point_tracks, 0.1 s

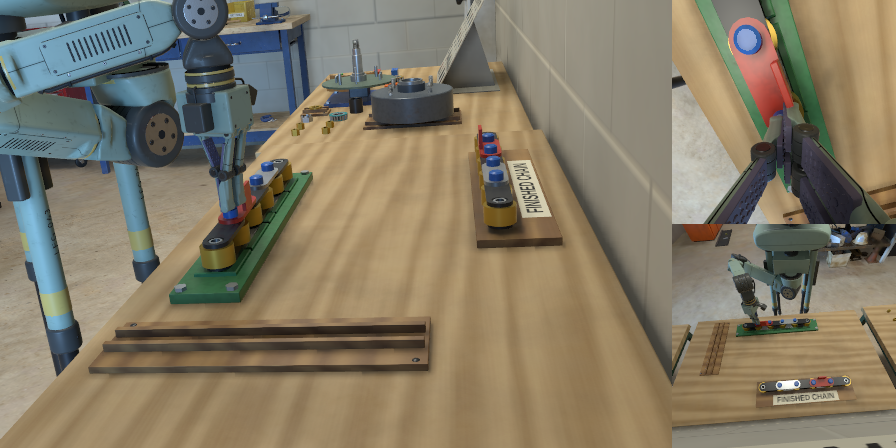R -146 -37 1015, 10 94 33, 87 7 -48, 0. Base. Camera 380, -9 -94 -33
0: (214.2, 108.4, 0.976)
1: (222.0, 195.2, 1.020)
2: (233.9, 196.0, 1.011)
base: (0.000, 0.000, 0.000)

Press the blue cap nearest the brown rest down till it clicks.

0: (214.0, 109.4, 0.976)
1: (221.8, 196.1, 1.021)
2: (233.8, 196.9, 1.011)
